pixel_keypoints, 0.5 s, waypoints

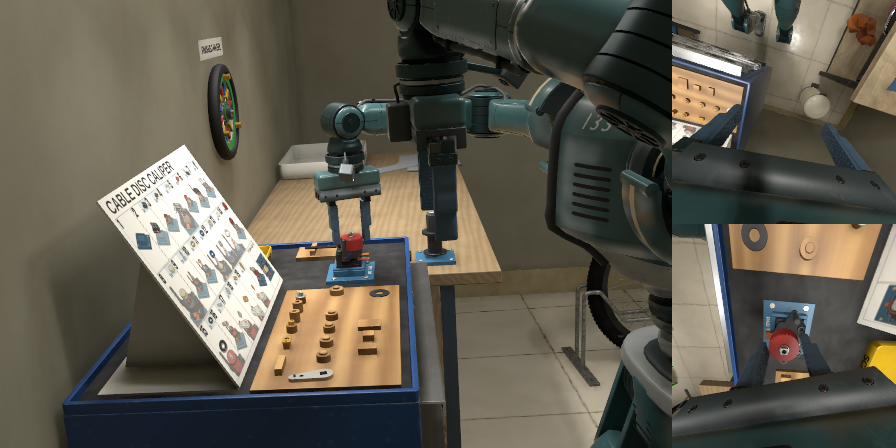R 28 21 1417, 8 96 26, -97 14 -21, 44. L 103 -12 795, 8 96 26, 1 26 -97, 110. Base. Camera 466, -8 -96 -26

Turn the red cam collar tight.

R510419500519508517511524484 L594304500
